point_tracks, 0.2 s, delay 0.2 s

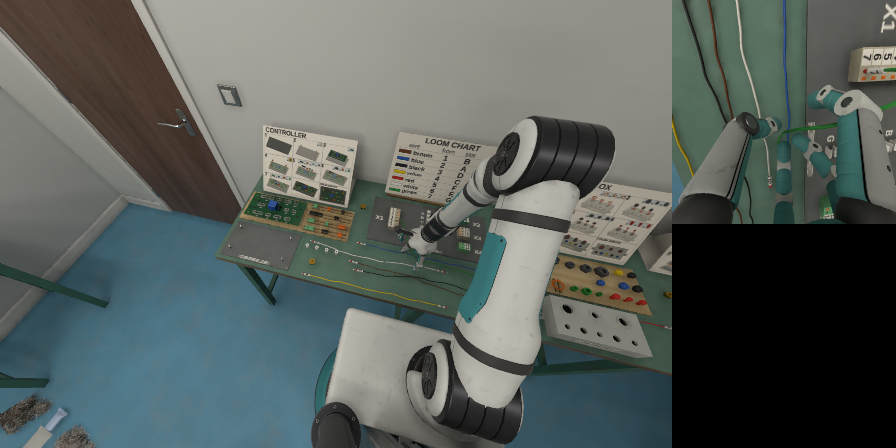R 293 101 945, -11 43 90, 94 -25 23, 20, tips 0 -18 147, 53 -17 146, 11 15 147, -11 15 147, -69 -22 151. Base. Camera 1760, 0 -55 -83
0: (424.0, 237.4, 0.837)
1: (406.0, 250.4, 0.940)
2: (415.1, 247.6, 0.950)
3: (0.000, -0.018, 0.147)
4: (0.053, -0.017, 0.146)
5: (0.011, 0.015, 0.147)
6: (-0.011, 0.015, 0.147)
7: (-0.069, -0.022, 0.151)
base: (0.000, 0.000, 0.000)

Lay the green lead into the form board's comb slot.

0: (423.8, 237.6, 0.839)
1: (406.3, 250.4, 0.943)
2: (414.5, 247.9, 0.951)
3: (0.000, -0.013, 0.147)
4: (0.053, -0.017, 0.147)
5: (0.009, 0.012, 0.147)
7: (-0.067, -0.022, 0.151)
